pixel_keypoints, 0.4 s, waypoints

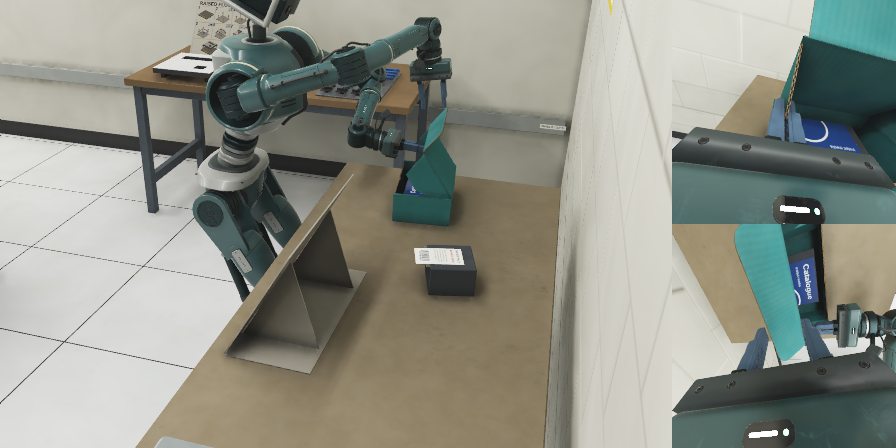R 275 -338 2056, 14 89 43, -96 2 27, 47. L 268 -230 2233, 97 20 -15, -23 45 -86, 2. Base. Camera 1757, 1 -89 -46

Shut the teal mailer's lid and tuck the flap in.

R615266494632327493605330495 L548375500586387502587385498 B500500500
